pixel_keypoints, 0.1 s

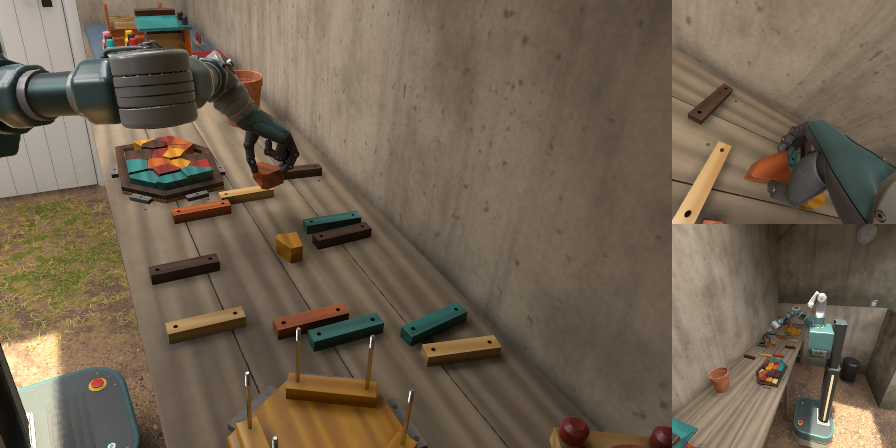R -138 -120 1147, -5 85 53, 97 -8 22, 42, tips 15 16 124, 24 73 125, 6 74 125, -11 42 56, -22 41 51. Base. Camera 625, 5 -85 -52

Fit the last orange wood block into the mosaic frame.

R414317538405397540426397532t501509499i499494499m500495499r500500500l501500501 B500500500
